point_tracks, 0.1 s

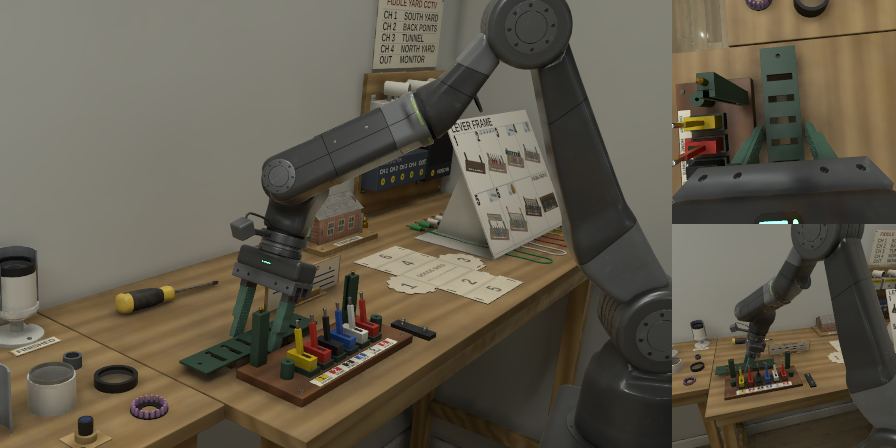R -114 160 1097, -28 96 -1, -81 -23 55, 59. Base. Camera 486, 8 -96 -28
0: (278.2, 254.2, 1.099)
1: (275.9, 343.8, 1.076)
2: (234.4, 326.8, 1.119)
base: (0.000, 0.000, 0.000)

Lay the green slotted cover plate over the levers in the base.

0: (279.2, 254.7, 1.098)
1: (265.6, 339.8, 1.086)
2: (245.1, 331.3, 1.108)
